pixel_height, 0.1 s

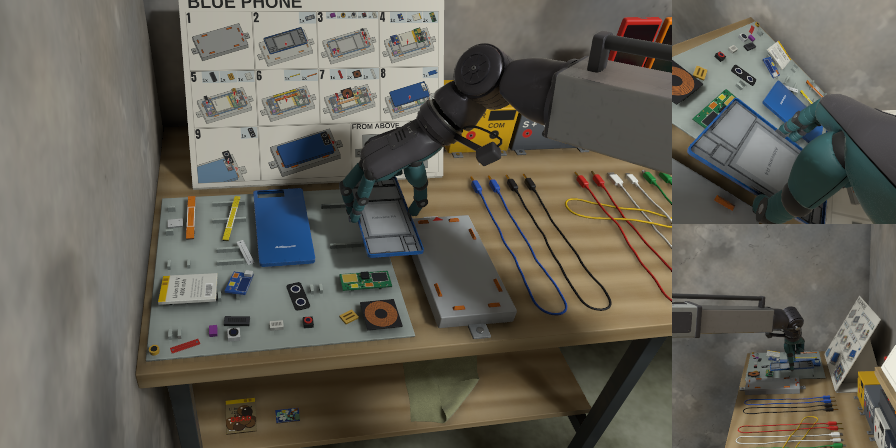R 96 524 650, -2 100 6, -99 -1 -15, 74, tips 15 2 122, 24 90 123, 6 91 123, -8 28 65, -17 31 57. Base. Camera 588, 4 65 76, 100 -6 0

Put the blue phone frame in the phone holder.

R417221065500500500485t500510500i500494501m500497500r500500498l500499501
